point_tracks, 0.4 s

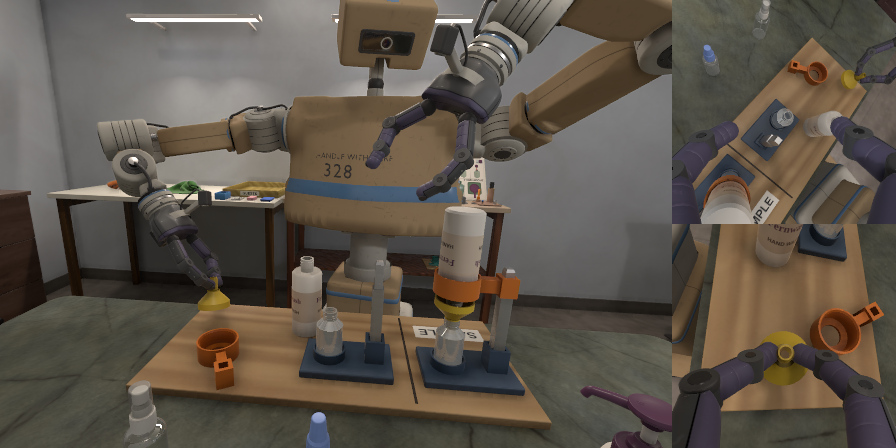R -215 98 568, 60 80 -6, -10 0 -99, 8, tips 0 -12 146, 0 13 146. L 77 -62 396, -62 78 6, -56 -49 67, 72, tips 0 45 146, 0 -44 146. Base. Camera 325, 3 -97 -23
0: (171.9, 224.2, 0.576)
1: (214.8, 278.2, 0.582)
2: (207.1, 280.9, 0.554)
3: (0.000, -0.012, 0.146)
4: (0.000, 0.013, 0.146)
10: (462.7, 91.5, 0.389)
11: (374.6, 157.8, 0.427)
12: (427.4, 187.7, 0.365)
13: (0.000, 0.045, 0.146)
14: (0.000, -0.044, 0.146)
base: (0.000, 0.000, 0.000)

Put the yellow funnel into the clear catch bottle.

0: (179.3, 212.4, 0.569)
1: (227.4, 261.0, 0.560)
2: (227.4, 256.2, 0.544)
3: (0.000, -0.003, 0.142)
4: (0.000, -0.001, 0.141)
10: (430.9, 128.1, 0.436)
11: (338.7, 155.8, 0.459)
12: (376.8, 208.8, 0.441)
